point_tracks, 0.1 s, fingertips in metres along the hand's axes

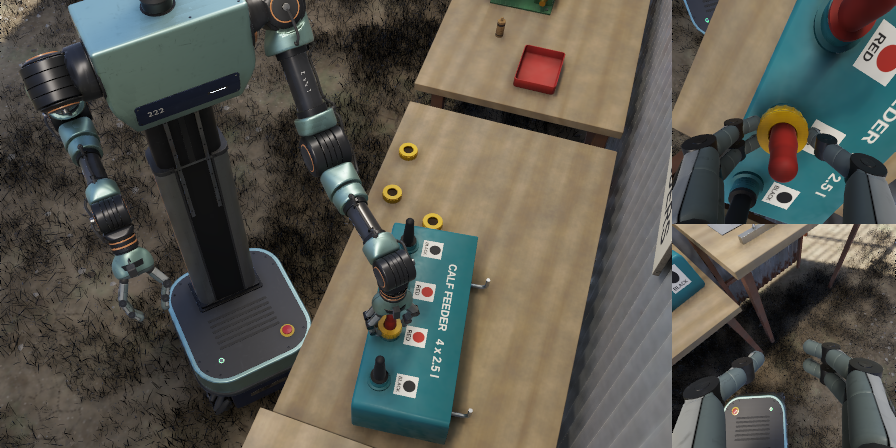R -419 192 1669, 30 91 28, -90 37 -23, 42, tips 0 -31 146, 12 29 147, -12 29 147. L 126 232 1701, 3 59 81, 98 -18 10, 46, tips 0 31 145, 12 -32 147, -12 -32 146. Base. Camera 1685, -3 -58 -81
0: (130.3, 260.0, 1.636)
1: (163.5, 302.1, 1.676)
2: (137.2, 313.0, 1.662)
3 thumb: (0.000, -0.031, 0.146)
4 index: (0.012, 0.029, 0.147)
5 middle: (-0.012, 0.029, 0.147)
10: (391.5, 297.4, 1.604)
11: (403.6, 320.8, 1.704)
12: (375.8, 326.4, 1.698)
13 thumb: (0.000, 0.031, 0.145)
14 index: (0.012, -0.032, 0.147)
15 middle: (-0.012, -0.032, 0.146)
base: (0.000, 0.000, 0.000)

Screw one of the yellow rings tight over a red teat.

0: (130.3, 260.1, 1.636)
1: (163.5, 302.1, 1.676)
2: (137.2, 313.0, 1.662)
4 index: (0.012, 0.029, 0.146)
10: (390.8, 298.1, 1.605)
11: (399.9, 326.7, 1.698)
12: (378.1, 321.6, 1.707)
13 thumb: (0.000, 0.005, 0.137)
14 index: (0.012, -0.011, 0.141)
15 middle: (-0.012, -0.012, 0.141)
